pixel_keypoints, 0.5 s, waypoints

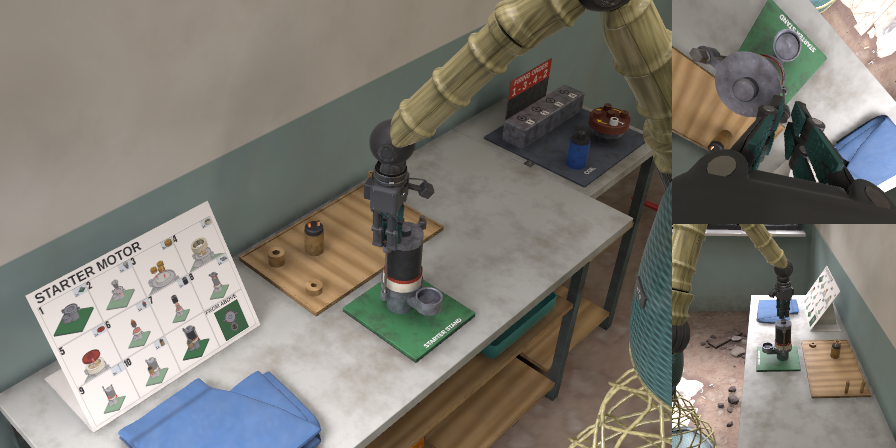R 105 26 1764, 0 78 63, -39 58 -72, 14. Camera 1358, 0 -78 -62

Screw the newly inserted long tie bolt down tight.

R552446500546510499555524500
